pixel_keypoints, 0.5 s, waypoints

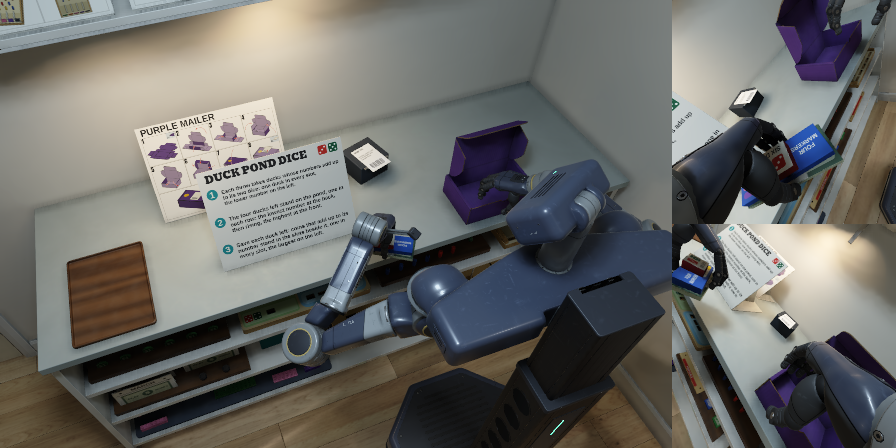R 446 -60 1513, -18 50 85, -76 -62 21, 60, tips 15 9 124, 21 84 125, 4 84 125, -13 85 121, -27 87 109. L 141 54 1467, 12 63 77, -21 77 -60, 60, tips 13 -9 124, 21 -84 126, 4 -84 125, -12 -85 122, -28 -80 109. Base. Camera 1290, -1 -64 -77

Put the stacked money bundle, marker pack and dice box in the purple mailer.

R674431500668481499643453501t500500500i500500500m500500500r500500500l500500500 L548487500548543503551514497t502470495i500516499m500510498r500506500 B504400510
